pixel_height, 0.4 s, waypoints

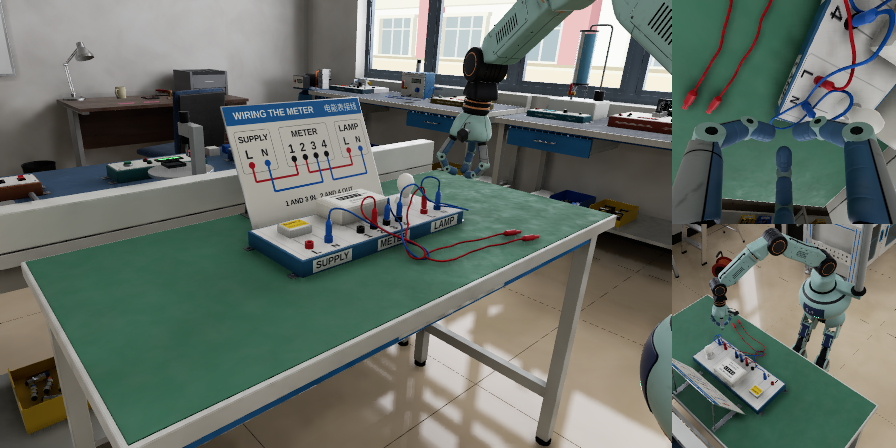R 304 290 1124, -7 99 9, -54 -12 83, 22, tips 0 -19 133, 17 9 133, -17 10 133. Base. Camera 423, 1 35 94, 100 -2 0

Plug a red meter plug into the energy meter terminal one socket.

R463172139499500499501t500500500i501501500m499500500 B500500500
